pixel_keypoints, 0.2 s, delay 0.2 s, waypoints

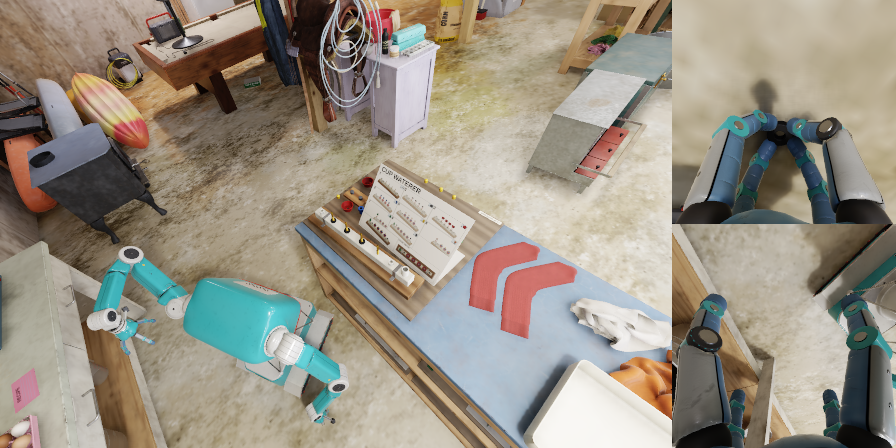R -853 491 1224, 14 62 77, 91 23 -34, 126, tips 0 -73 123, 72 0 123, 0 72 123, -72 0 123. L -81 1052 1541, 13 62 78, 38 69 -61, 20, tips 0 13 123, 18 0 123, 0 -20 124, -14 0 123. Base. Camera 1849, -14 -61 -78

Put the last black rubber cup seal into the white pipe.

R286652500295657500317675500t500500500i500500500m500500500r500500500 L478778474484785478482778472t500496498i493500496m500509496r506500497 B500500500
